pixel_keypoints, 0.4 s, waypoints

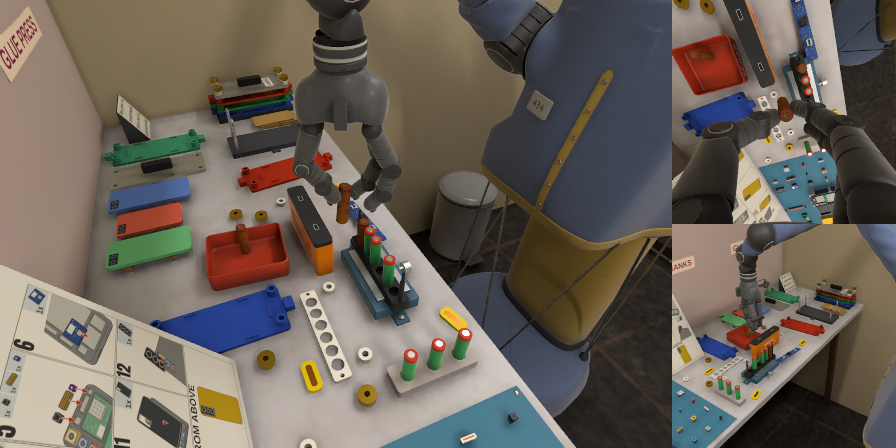R 11 -46 552, 3 75 66, 100 0 -4, 20, tips 0 -15 176, 15 16 179, -15 39 178. Camera 530, -2 -75 -66

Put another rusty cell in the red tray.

R396334580403444568419444570t500511496i500481492m500500500
